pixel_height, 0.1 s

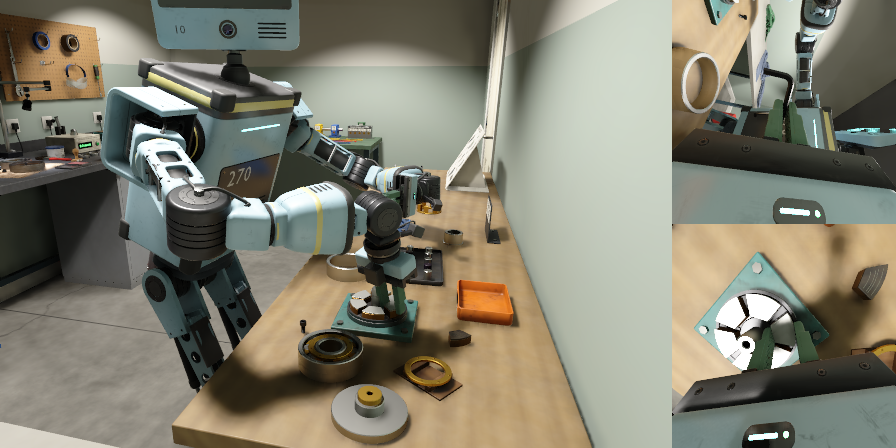R 115 427 838, 19 96 19, 72 -1 -70, 29. L 119 295 1150, -71 0 -71, 1 -100 -1, 6. Base. Camera 478, 0 30 96, 100 0 0

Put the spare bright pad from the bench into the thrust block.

R391305046500500500471 L381200183500500500494 B500500500
